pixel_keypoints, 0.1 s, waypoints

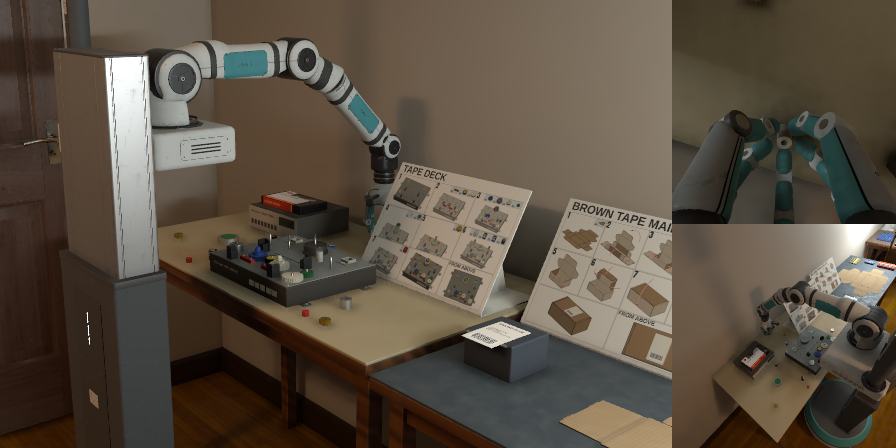R 134 25 2400, 0 97 26, -14 -26 96, 25, tips 0 -21 146, 19 -6 146, 12 17 147, -12 17 147, -20 -6 147. Base. Camera 1484, 0 -96 -26

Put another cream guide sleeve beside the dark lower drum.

R546453501547518499544510502t500500500i500500500m501501500r500500501l500500499 B500500500
